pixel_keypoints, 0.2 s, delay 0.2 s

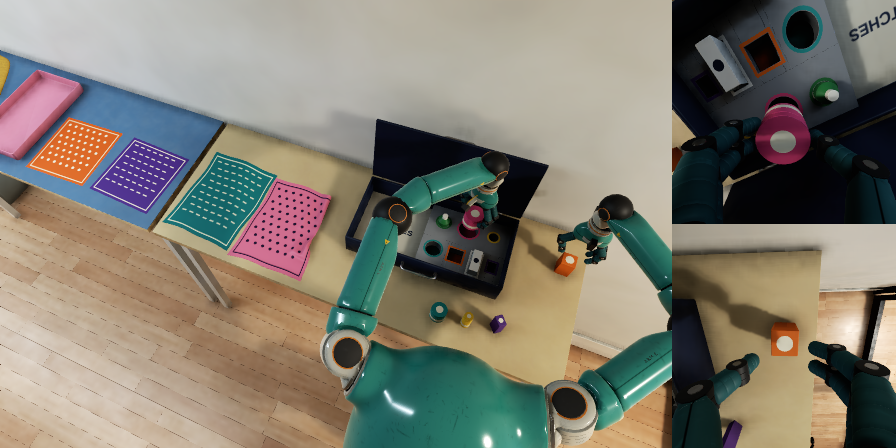R 669 80 1325, 4 49 87, 93 31 -22, 53, tips 0 -36 145, 12 34 146, -12 35 147. L 404 -28 1383, 4 50 87, -61 -67 42, 49, tips 0 33 145, 12 -32 147, -12 -32 146. Base. Camera 1329, -4 -50 -87

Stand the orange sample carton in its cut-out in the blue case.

R754514508721536508750551506t500501500i500500500m500500500 L645453507629478504642496509t500489497i500509499m500508499
